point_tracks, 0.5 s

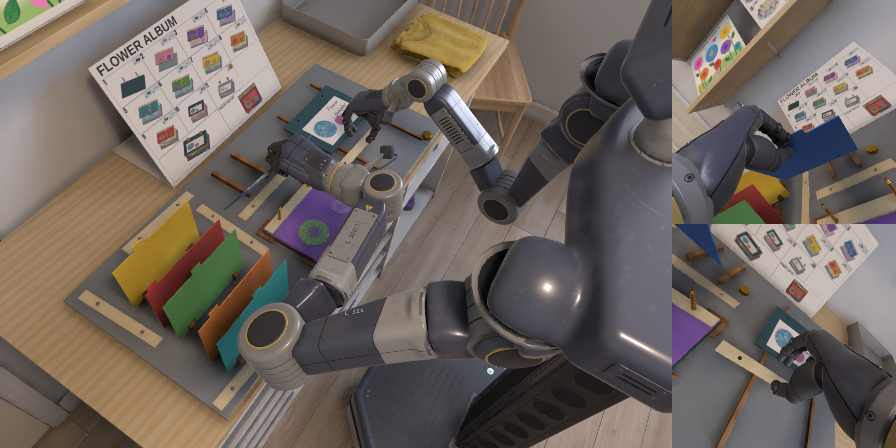R 58 -213 1198, -7 56 83, -84 -48 25, 30, tips 15 24 125, 24 69 126, 7 69 125, -10 40 66, -22 39 60. L -107 -116 966, -61 10 78, 58 73 36, 0, tips 15 -41 123, 24 -50 126, 6 -52 125, -10 -43 56, -22 -42 51. Base. Camera 941, 7 -56 -83
0: (365.9, 93.9, 1.099)
1: (368.8, 137.5, 1.192)
2: (350.7, 128.4, 1.204)
3: (0.015, 0.024, 0.125)
4: (0.024, 0.069, 0.126)
5: (0.007, 0.069, 0.125)
6: (-0.010, 0.040, 0.066)
7: (-0.022, 0.039, 0.060)
10: (315.7, 148.1, 0.872)
11: (282.4, 166.0, 0.970)
12: (275.8, 157.9, 0.963)
13: (0.015, -0.041, 0.123)
14: (0.024, -0.050, 0.126)
15: (0.006, -0.052, 0.125)
16: (-0.010, -0.043, 0.056)
17: (-0.022, -0.042, 0.051)
base: (0.000, 0.000, 0.000)

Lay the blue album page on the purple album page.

0: (366.0, 94.1, 1.100)
1: (368.8, 137.7, 1.193)
2: (350.8, 128.6, 1.205)
5: (0.007, 0.069, 0.126)
7: (-0.021, 0.039, 0.059)
10: (364.0, 189.4, 0.919)
11: (315.5, 184.9, 0.996)
12: (312.0, 177.0, 0.984)
13: (0.021, -0.076, 0.103)
14: (0.018, -0.030, 0.115)
15: (0.005, -0.035, 0.115)
16: (-0.011, -0.042, 0.056)
